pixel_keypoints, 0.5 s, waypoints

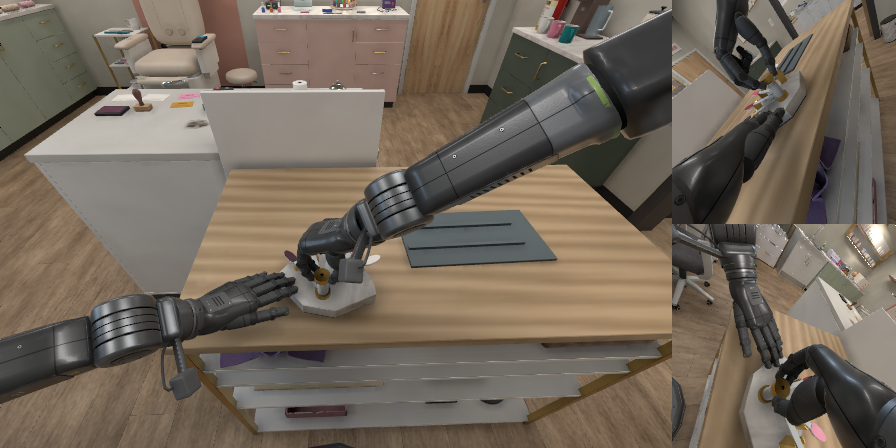R -24 93 518, -1 71 70, -90 -31 31, 21, tips 14 29 124, 25 66 126, 5 64 125, -10 43 56, -22 41 51. L -154 194 546, 13 60 79, -71 61 -35, 30, tips 56 -104 75, 27 -144 97, 5 -153 102, -17 -145 97, -40 -121 88. Camera 519, 1 -71 -70

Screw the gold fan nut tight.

R484505501489582497482567504t505515496i498491498m500494498r500499500l500500500 L394616514411665510425645503t500500500i500500500m500519517r500500500l499498497
